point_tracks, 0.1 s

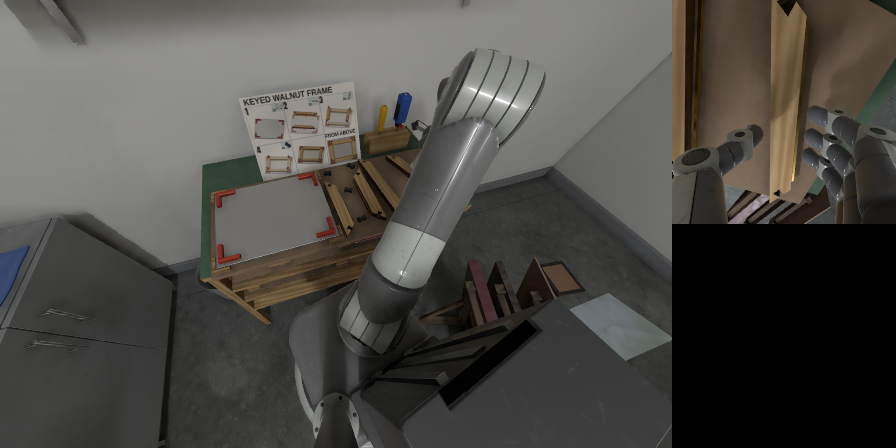R 330 -205 846, 0 56 83, 80 -50 33, 50, tips 0 -38 176, 30 36 178, 0 36 178, -30 36 178. Base. Head -29 56. Camera 664, 0 -56 -83
0: (434.0, 141.5, 0.746)
1: (416.0, 172.7, 0.834)
2: (428.6, 165.0, 0.858)
3: (0.000, -0.038, 0.176)
4: (0.030, 0.036, 0.178)
5: (0.000, 0.036, 0.178)
6: (-0.030, 0.036, 0.178)
base: (0.000, 0.000, 0.000)
head: (-0.511, 0.971)

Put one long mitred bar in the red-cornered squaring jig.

0: (432.9, 143.7, 0.753)
1: (415.2, 174.4, 0.842)
2: (427.7, 166.6, 0.865)
head: (-0.510, 0.969)
